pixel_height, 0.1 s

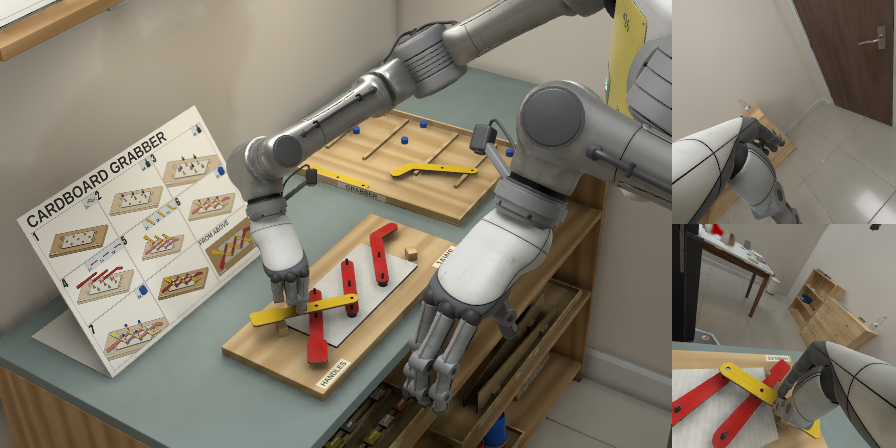R -100 1084 1313, 6 100 0, 28 -1 -96, 0, tips 17 41 133, 18 62 134, 7 49 68, -11 47 61. L 94 679 741, 0 100 1, 72 -1 70, 104, tips 9 10 133, 25 -112 135, 6 -113 135, -11 -113 131. Base. Camera 1159, -2 58 82, 100 4 0

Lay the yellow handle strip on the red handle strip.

R297304071499498500500t500507498i501493498m500500500r500500500 L462353480500500500500 B500500500
